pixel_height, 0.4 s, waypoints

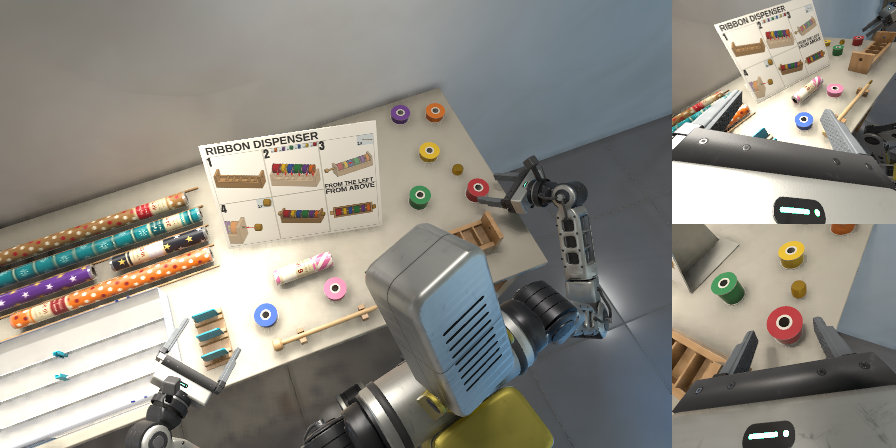R 371 1082 635, -63 62 47, 59 0 80, 78. L -292 942 210, 34 27 90, 82 39 -42, 110. Base. Camera 1145, -3 90 44, 100 4 0

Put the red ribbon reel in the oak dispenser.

R478190025 L209338203
